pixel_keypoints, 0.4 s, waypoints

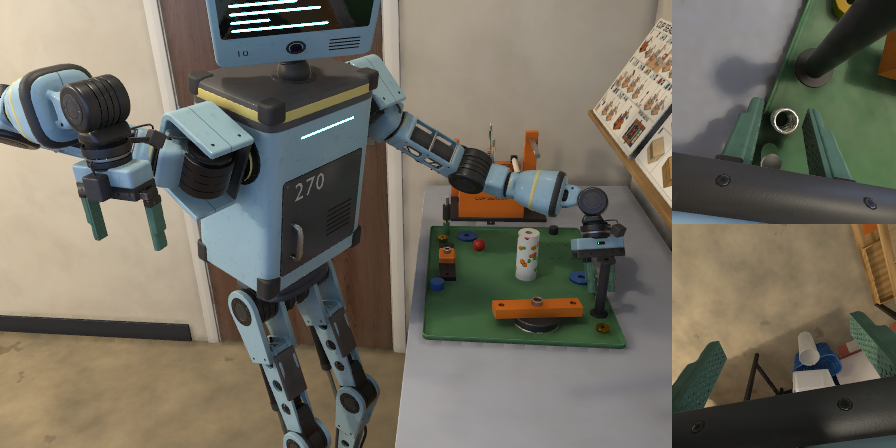R -320 19 933, 8 90 43, 91 12 -41, 110. L 643 154 1465, 6 100 -8, -100 6 3, 36. Base. Camera 1627, -7 -90 -43

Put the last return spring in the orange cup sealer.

R275407500262509500327525500 L757519500756594500769592500 B500500500
